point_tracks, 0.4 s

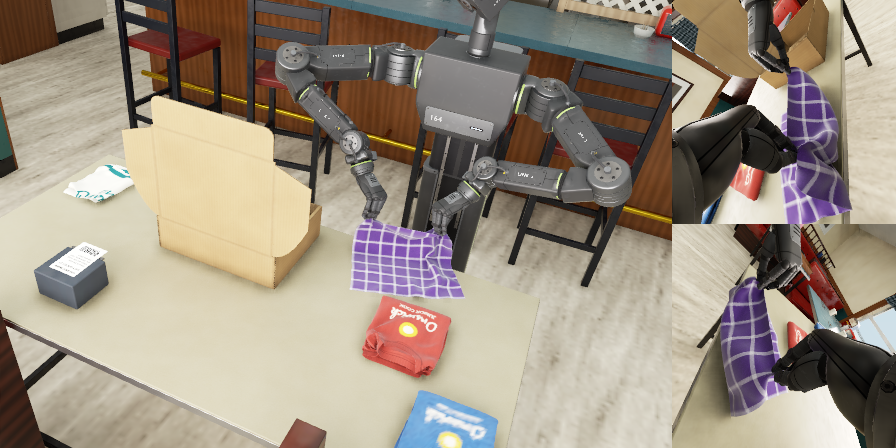R 98 -24 1607, -15 88 45, 68 42 -60, 0, tips 12 37 104, 20 44 106, 3 37 105, -10 38 102, -23 40 92. L 278 14 1600, -15 88 45, 94 -1 33, 0, tips 14 -30 105, 17 -41 105, 2 -37 105, -11 -38 102, -23 -40 92. Base. Camera 1031, 9 -81 -58
0: (379.0, 173.7, 1.554)
1: (368.3, 212.6, 1.613)
2: (373.5, 215.6, 1.601)
3: (0.012, 0.037, 0.104)
4: (0.020, 0.044, 0.106)
5: (0.003, 0.037, 0.105)
6: (-0.010, 0.038, 0.102)
7: (-0.023, 0.040, 0.092)
10: (447.7, 188.3, 1.545)
11: (440.5, 228.2, 1.603)
12: (434.0, 228.3, 1.596)
13: (0.014, -0.030, 0.105)
14: (0.017, -0.041, 0.105)
15: (0.002, -0.037, 0.105)
16: (-0.011, -0.038, 0.102)
17: (-0.023, -0.040, 0.092)
base: (0.000, 0.000, 0.000)

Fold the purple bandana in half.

0: (378.0, 187.6, 1.545)
1: (366.9, 226.4, 1.603)
2: (372.6, 229.4, 1.592)
3: (0.015, 0.058, 0.094)
4: (0.016, 0.029, 0.100)
5: (0.004, 0.032, 0.102)
7: (-0.023, 0.041, 0.092)
10: (447.3, 200.7, 1.547)
11: (439.9, 240.2, 1.603)
12: (433.6, 240.5, 1.596)
13: (0.016, -0.053, 0.094)
14: (0.016, -0.027, 0.098)
15: (0.004, -0.031, 0.102)
16: (-0.011, -0.039, 0.102)
17: (-0.023, -0.041, 0.092)
